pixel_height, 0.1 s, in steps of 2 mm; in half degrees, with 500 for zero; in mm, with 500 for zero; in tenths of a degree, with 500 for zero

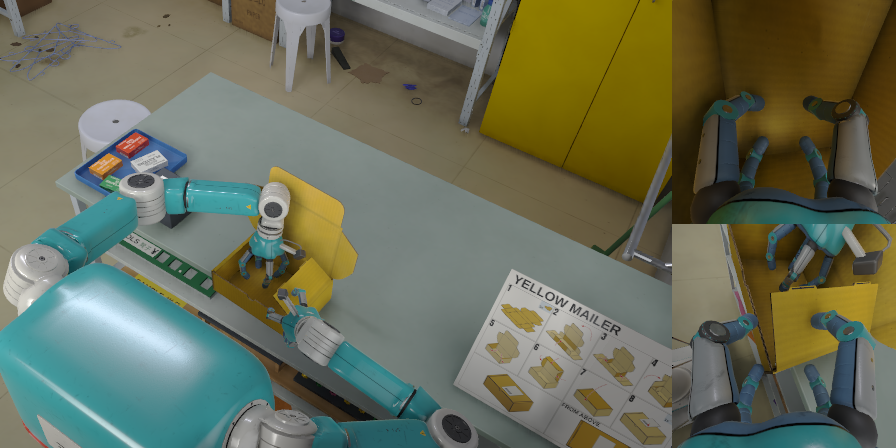R 4 1195 822, -28 63 72, 95 30 11, 77, tips 0 -45 123, 46 0 123, 0 45 123, -45 0 123. L -72 1251 973, -11 97 -22, 29 -18 -94, 58, tips 0 36 123, 36 0 123, 0 -36 123, -36 0 123. Base. Camera 2072, 6 73 68, 100 -9 0

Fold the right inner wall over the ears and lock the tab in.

R290314434487499485496t500503500i496500500m500496500r504500500 L259277401497500502524t500500500i506500502m500476502r501500500 B500500500
